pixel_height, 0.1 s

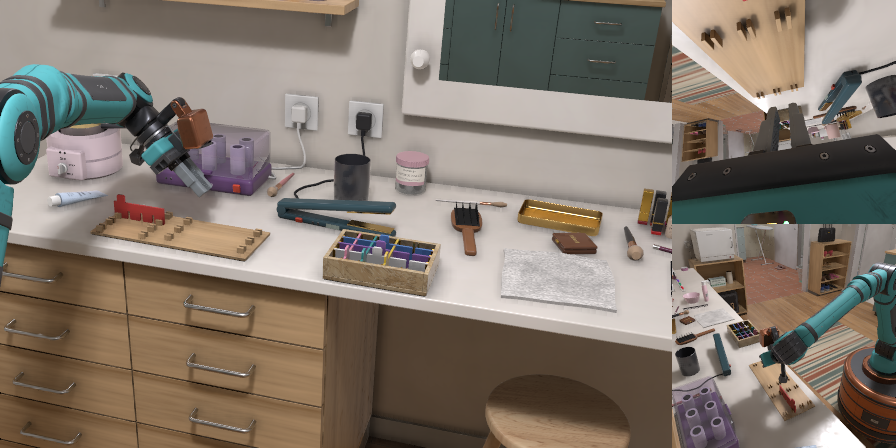R -243 588 1469, 67 71 -21, 29 0 96, 14. Camera 690, 1 41 91, 100 -3 0

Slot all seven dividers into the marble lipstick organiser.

R166182101500500500500
